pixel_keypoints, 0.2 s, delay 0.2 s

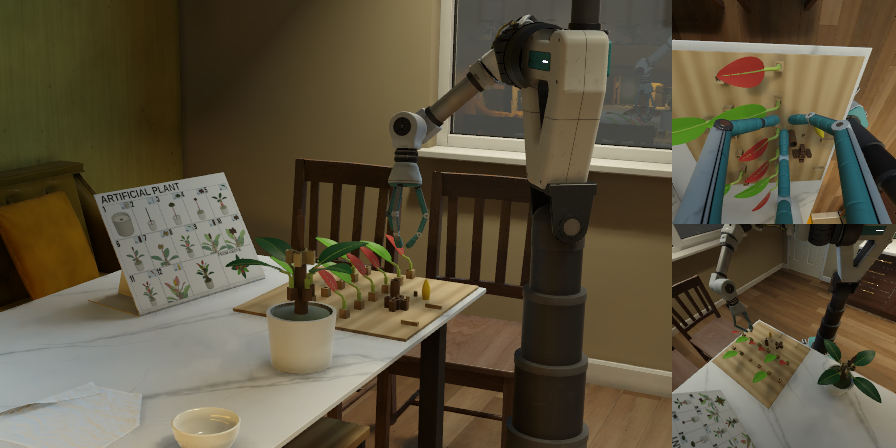R 167 49 2437, -4 100 -1, 56 2 -83, 16, tips 0 -14 199, 12 7 199, -12 7 199. Base. Camera 698, 1 -98 -22

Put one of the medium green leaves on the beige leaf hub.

R569467508562537510572538507t500501500i500500500m500500500 B500500500
